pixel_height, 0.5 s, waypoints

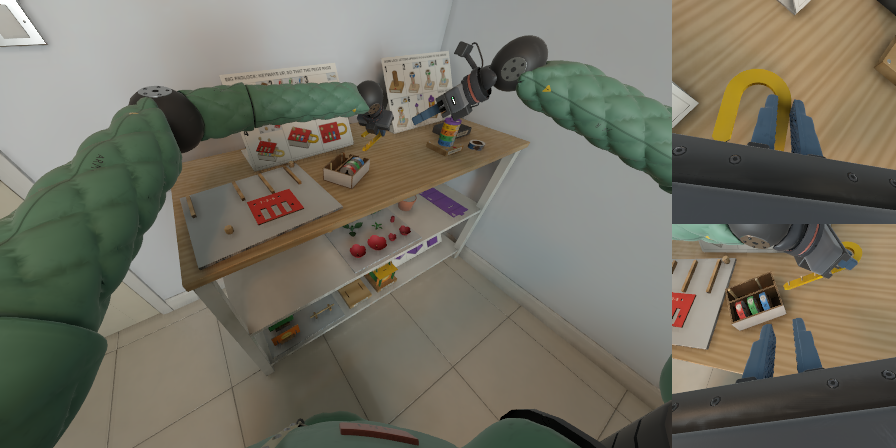R 222 208 626, -61 63 49, 62 0 78, 20. L 165 333 853, 35 71 61, 87 0 -50, 15. Base. Camera 409, 0 69 72, 100 0 0

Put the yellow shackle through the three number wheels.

R419117201500500500500 L378136055500500500496 B500500500
